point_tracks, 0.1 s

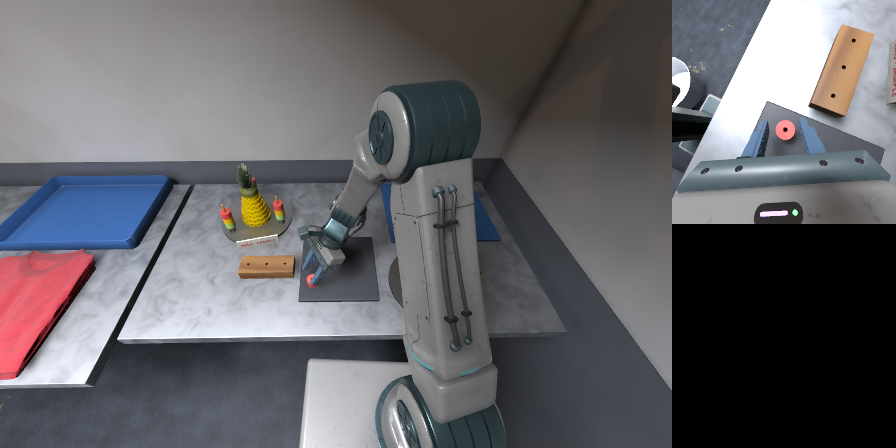R -70 136 746, -44 75 49, -47 -66 59, 43. Base. Camera 716, 0 -67 -75
0: (328.4, 241.0, 0.687)
1: (314.8, 281.0, 0.727)
2: (305.4, 263.6, 0.765)
base: (0.000, 0.000, 0.000)

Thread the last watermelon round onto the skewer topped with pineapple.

0: (328.9, 242.7, 0.693)
1: (315.3, 282.3, 0.733)
2: (305.9, 265.0, 0.770)
